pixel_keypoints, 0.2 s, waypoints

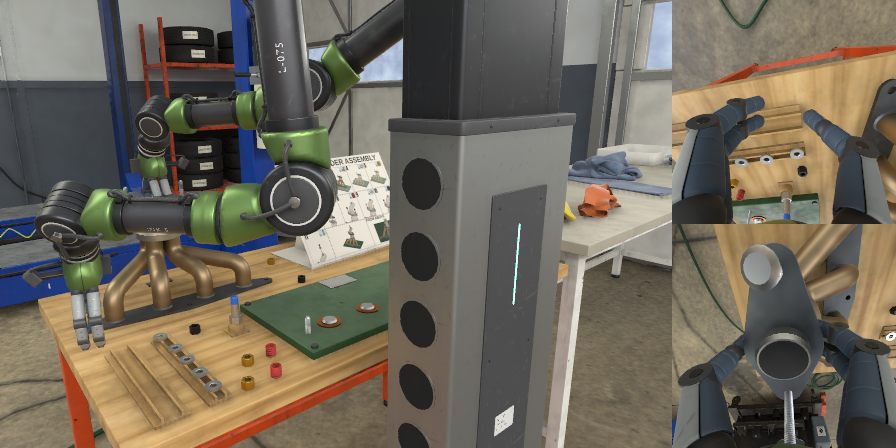R -423 -25 1177, 1 97 25, 63 19 -75, 63, tips 0 -44 146, 12 37 146, -12 37 146. L -416 185 852, 2 97 25, -39 -23 89, 43, tips 0 30 145, 12 -29 146, -12 -29 146. Base. Camera 453, -1 -97 -25

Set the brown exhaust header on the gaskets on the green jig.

R316408500316479497327487503t500504500i500493500m500493500 L248561500259647502257672497t500500500i500500500m500500500 B500500500
